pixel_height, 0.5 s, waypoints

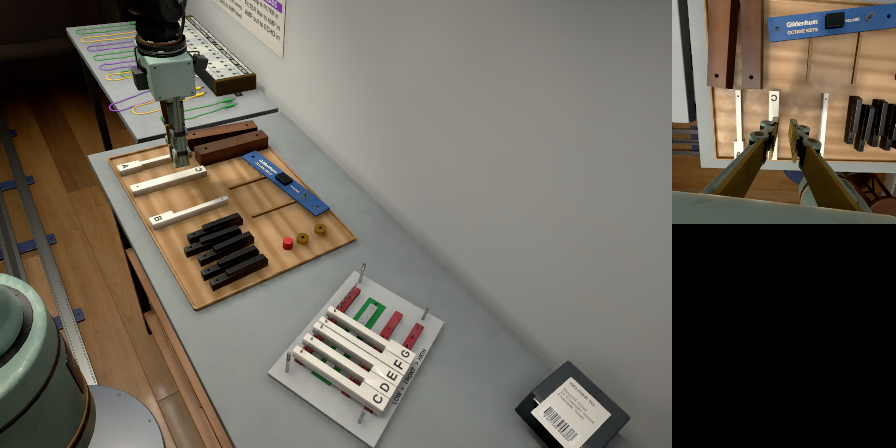R -276 630 846, 3 100 -2, 51 -3 -86, 21. Base. Camera 732, 9 69 72, 99 -13 0

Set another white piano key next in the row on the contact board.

R153140077502489503500 B500500500
